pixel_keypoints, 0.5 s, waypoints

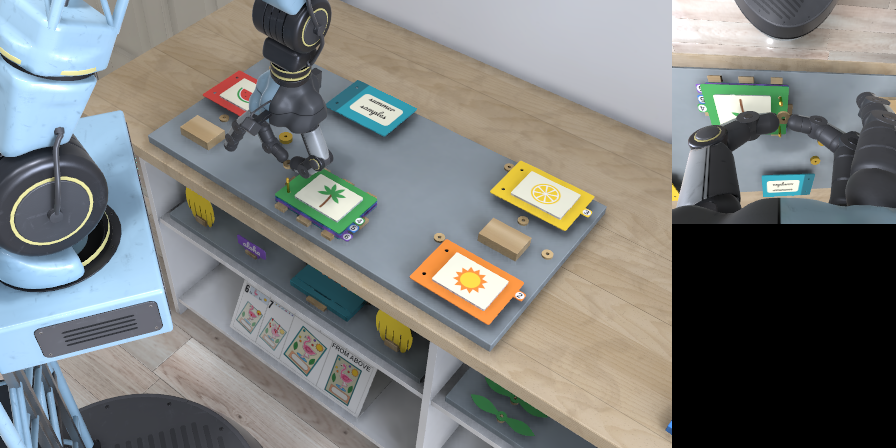R -76 -99 1314, -6 67 74, -77 -51 40, 10, tips 0 -18 158, 30 101 173, 0 15 161, -30 106 172. Camera 973, 0 -69 -72

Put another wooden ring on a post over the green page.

R453339507456428508447419505t500503498i500500500m500495497r500500500
